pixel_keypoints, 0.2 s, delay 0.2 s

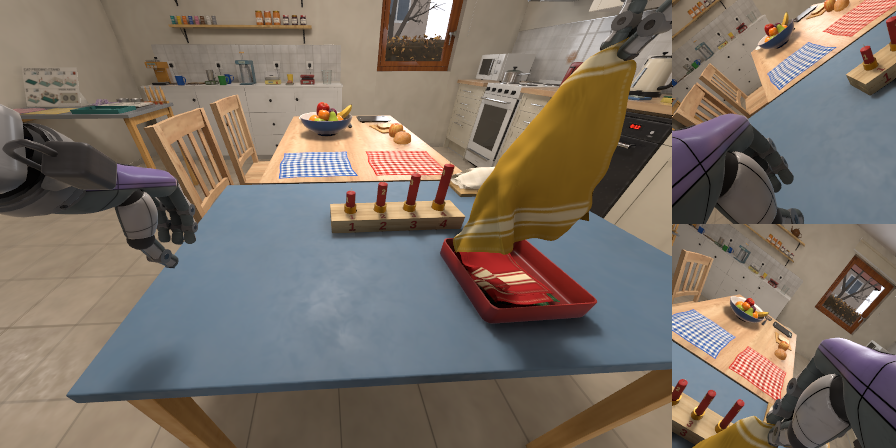R 279 -182 224, -1 60 80, -4 -80 60, 0, tips 13 34 126, 23 45 124, 5 47 125, -10 43 56. L -205 29 299, -1 77 64, 6 64 -77, 25, tips 15 -27 124, 21 -67 125, 4 -67 125, -12 -67 122. Base. Camera 337, 0 -82 -57

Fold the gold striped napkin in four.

R912053496t504525491i498494497m500492495r500499501 L287400499332553493350512505t500500501i500499500m500500500r500500500 B500500500
